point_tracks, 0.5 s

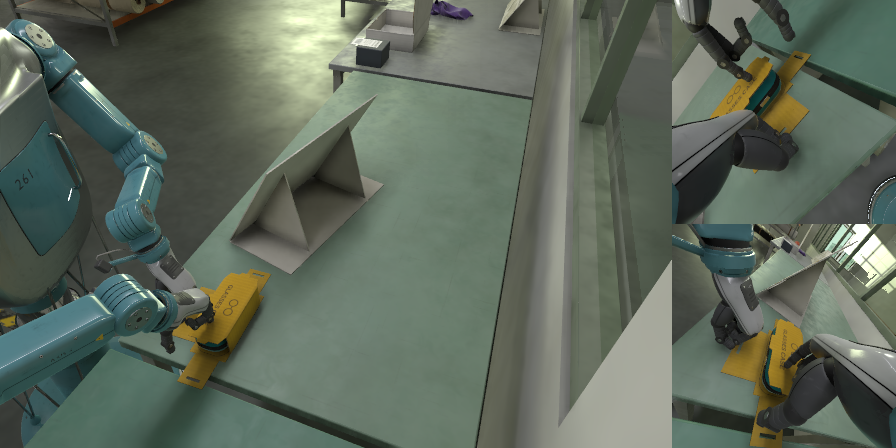R -269 200 877, -11 73 67, 62 -48 62, 49, tips 15 3 124, 14 91 125, 7 44 75. L -339 173 1017, -19 64 74, -89 -43 15, 0, tips 35 -65 101, 21 -42 64, 5 -40 64. Base. Camera 799, 1 -75 -66
0: (182.8, 289.7, 0.796)
1: (174.0, 342.8, 0.856)
2: (204.3, 319.5, 0.899)
3: (0.015, 0.003, 0.124)
4: (0.014, 0.091, 0.125)
5: (0.007, 0.044, 0.075)
10: (173.8, 272.3, 0.928)
11: (173.6, 301.6, 1.019)
12: (181.4, 305.9, 1.016)
13: (0.035, -0.065, 0.101)
14: (0.021, -0.042, 0.064)
15: (0.005, -0.040, 0.064)
base: (0.000, 0.000, 0.000)

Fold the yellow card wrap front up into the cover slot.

0: (184.5, 293.7, 0.804)
1: (173.1, 346.9, 0.860)
2: (203.2, 324.8, 0.905)
3: (0.016, 0.003, 0.125)
4: (0.015, 0.089, 0.126)
10: (175.7, 271.5, 0.927)
11: (175.4, 301.1, 1.018)
12: (183.2, 305.4, 1.015)
13: (0.033, -0.066, 0.103)
